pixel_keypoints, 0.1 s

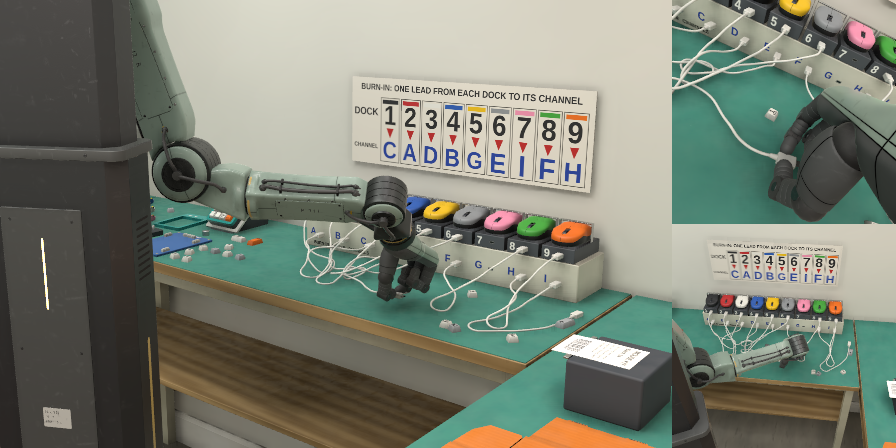R 113 140 1652, -17 90 40, 68 -18 71, 0, tips 22 42 128, 25 70 131, 8 53 77, -14 51 68. Base. Camera 552, 0 -97 -24

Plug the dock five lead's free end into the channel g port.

R575524500558611499562607498t501510495i501489494m500500500r500500500
